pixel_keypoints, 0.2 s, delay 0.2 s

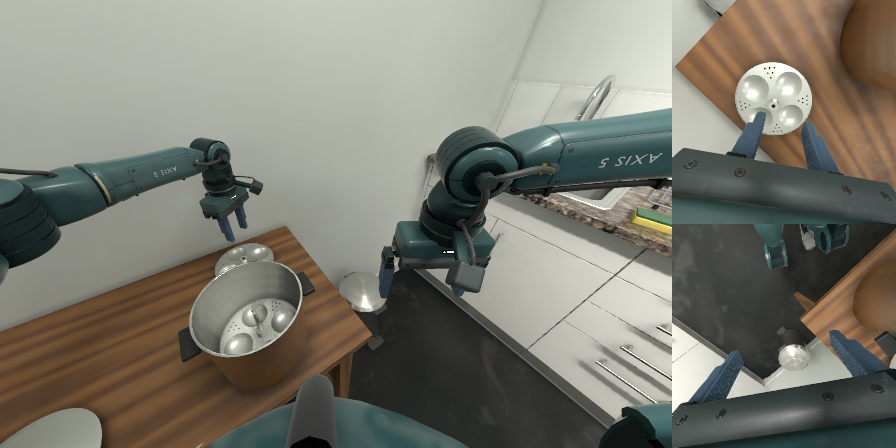R 136 102 358, -1 78 62, -100 1 -3, 110. L -268 17 605, 0 80 60, -28 58 -76, 46. Base. Camera 551, 0 -79 -62

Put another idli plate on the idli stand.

R607508500 L396486609401546602414524594 B500500500
